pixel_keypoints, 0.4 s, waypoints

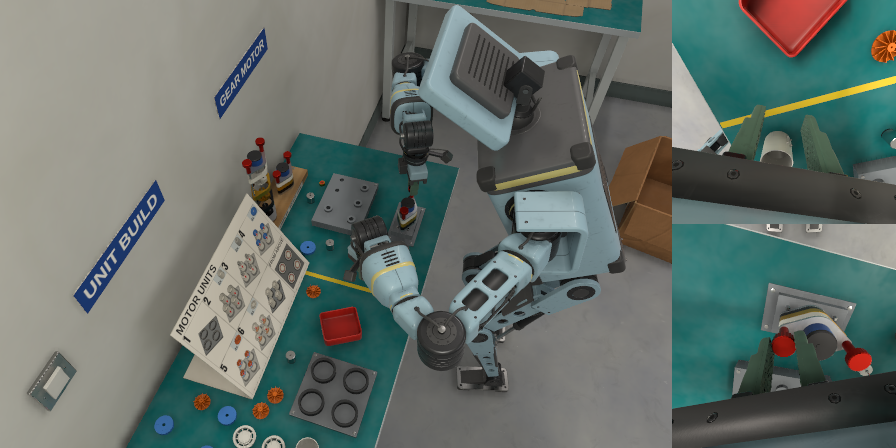R 221 -106 1671, 4 61 79, 11 79 -61, 24. L 87 148 1512, 4 61 79, -66 -58 48, 40. Base. Camera 1395, -4 -61 -79

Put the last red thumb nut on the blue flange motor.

R578401501579440497571449504 L532544500 B500500500
